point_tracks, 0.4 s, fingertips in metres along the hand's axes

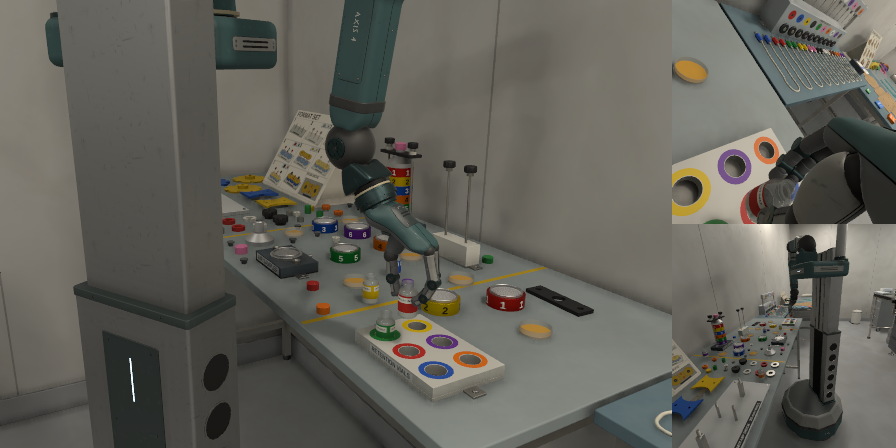R 109 102 885, -5 95 31, 79 23 -57, 23, tips 14 28 125, 24 66 125, 7 66 126. Base. Camera 444, 1 -96 -27
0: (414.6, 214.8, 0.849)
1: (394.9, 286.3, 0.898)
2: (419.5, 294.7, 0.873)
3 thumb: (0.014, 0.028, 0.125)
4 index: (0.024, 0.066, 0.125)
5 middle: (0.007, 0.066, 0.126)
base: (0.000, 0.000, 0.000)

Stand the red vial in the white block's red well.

0: (416.4, 246.0, 0.833)
1: (400.8, 318.6, 0.878)
2: (416.8, 325.0, 0.861)
3 thumb: (0.014, 0.038, 0.122)
4 index: (0.023, 0.061, 0.124)
5 middle: (0.007, 0.061, 0.124)
